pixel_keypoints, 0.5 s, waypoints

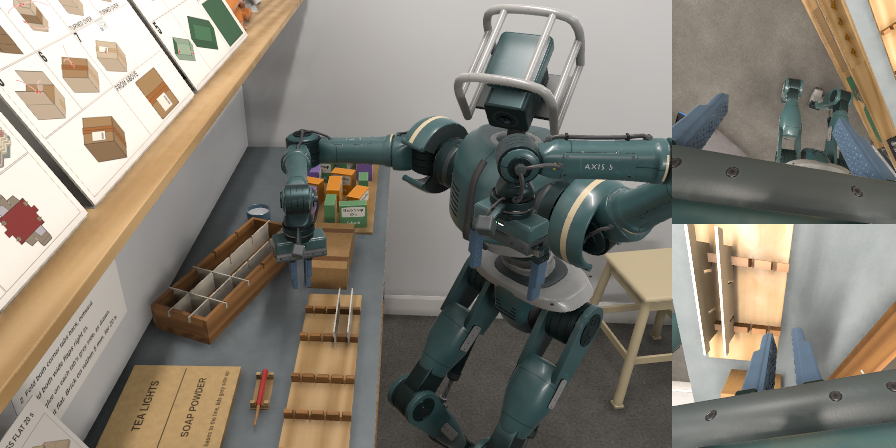R -78 129 1435, 1 87 50, -96 14 -23, 18. L 274 84 1052, 3 87 49, -60 -38 70, 110. Base. Camera 943, -3 -87 -49

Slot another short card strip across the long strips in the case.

R499541475509610472491609480 L673479500 B500500500
